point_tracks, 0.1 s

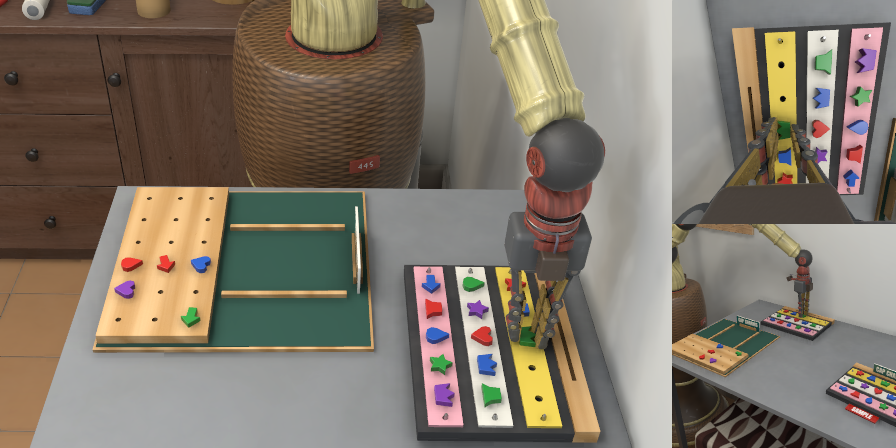R 255 136 1126, -1 77 64, -100 -1 0, 20. Base. Camera 871, 1 -77 -64
0: (541.9, 258.6, 1.050)
1: (542.3, 326.0, 1.126)
2: (512.3, 325.8, 1.126)
base: (0.000, 0.000, 0.000)

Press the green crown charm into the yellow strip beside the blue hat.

0: (542.0, 257.8, 1.050)
1: (546.2, 325.0, 1.127)
2: (508.3, 324.7, 1.127)
